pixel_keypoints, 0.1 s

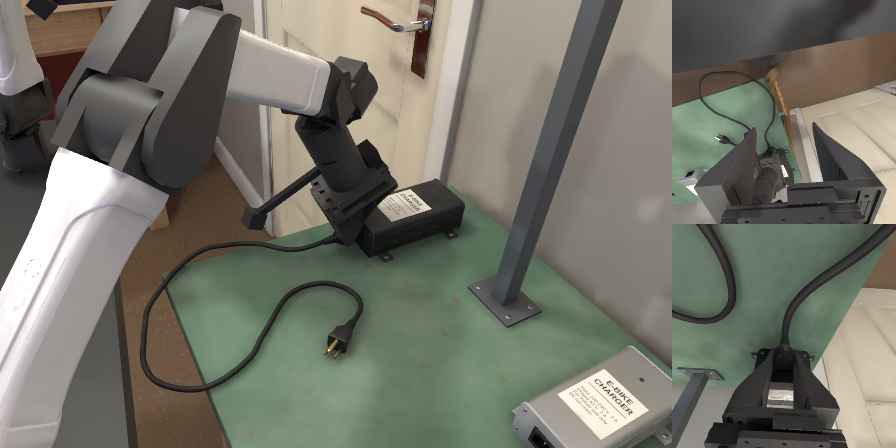R 10 14 777, 36 59 72, -43 -58 69, 26. L -214 -143 650, 1 76 65, -29 -62 73, 75. Camera 525, 4 -78 -63

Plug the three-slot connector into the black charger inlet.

R472436498511525505500502495 L298168501
